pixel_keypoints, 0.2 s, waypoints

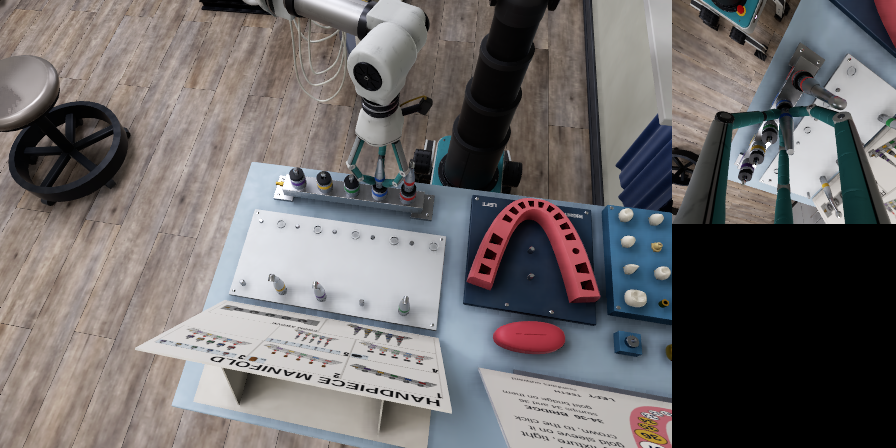R 85 -91 918, 7 49 87, -20 86 -47, 13, tips 0 -11 198, 13 7 198, -11 5 198. Base. Camera 868, -8 -45 -89

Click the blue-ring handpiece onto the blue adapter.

R542371498543423495541435501t500513496i479490492m519490492 B500501500
